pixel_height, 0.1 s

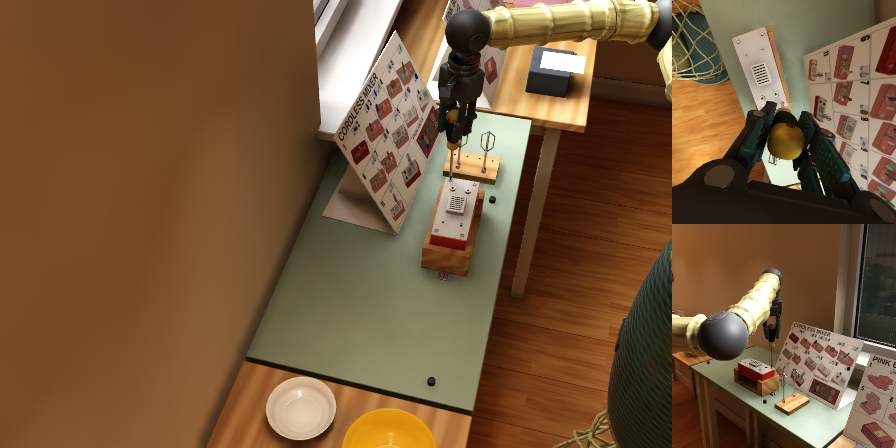R 215 1119 1291, -4 100 -4, -66 0 76, 31. Base. Camera 1393, -3 74 67, 100 4 0

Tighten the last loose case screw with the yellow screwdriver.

R453126270500551500491 B500500500
